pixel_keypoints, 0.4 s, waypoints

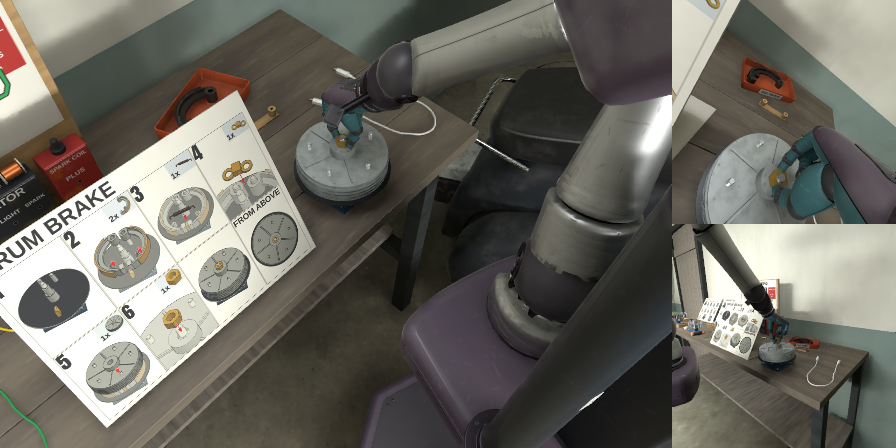R 11 -148 981, 1 57 82, -62 -64 45, 6, tips 13 32 124, 17 62 125, 6 44 68, -10 40 60, -21 40 54. Base. Camera 843, 0 -57 -82

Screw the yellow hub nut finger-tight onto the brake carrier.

R506288499505375499505363499t507527489i503473488m500500497r500501498l500501498 B500500500
